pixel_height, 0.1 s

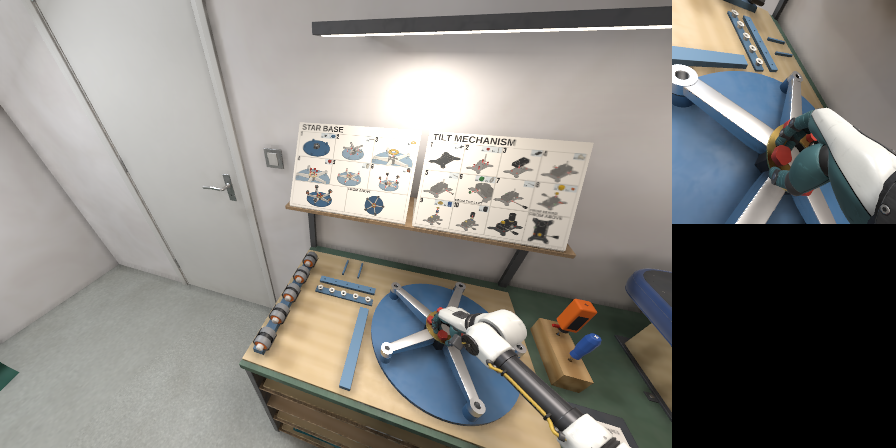R 330 706 396, 0 100 0, -34 0 94, 29, tips 15 25 124, 24 68 125, 6 69 126, -10 40 63, -22 40 56. Base. Head -13 35. Camera 817, 0 58 82, 100 0 0

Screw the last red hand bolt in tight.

R443334111500462500499t500500500m500500500r500500502l501500501 B500500500
